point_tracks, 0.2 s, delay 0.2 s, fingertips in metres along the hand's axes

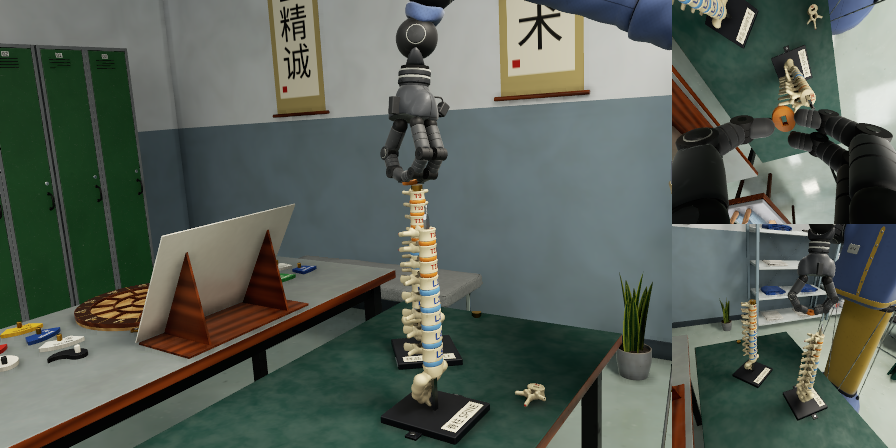R 135 -80 1154, -5 100 8, 49 10 -87, 19, tips 0 -23 159, 15 21 160, -15 16 159. Base. Camera 596, -7 -98 -18
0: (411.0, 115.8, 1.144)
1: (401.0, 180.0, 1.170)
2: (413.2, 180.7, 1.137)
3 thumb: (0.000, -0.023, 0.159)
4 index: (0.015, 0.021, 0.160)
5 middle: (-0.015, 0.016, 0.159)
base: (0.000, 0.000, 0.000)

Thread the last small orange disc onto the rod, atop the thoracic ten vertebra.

0: (426.2, 126.5, 1.106)
1: (417.5, 192.9, 1.122)
2: (426.4, 193.4, 1.103)
3 thumb: (0.000, -0.020, 0.158)
4 index: (0.015, 0.016, 0.158)
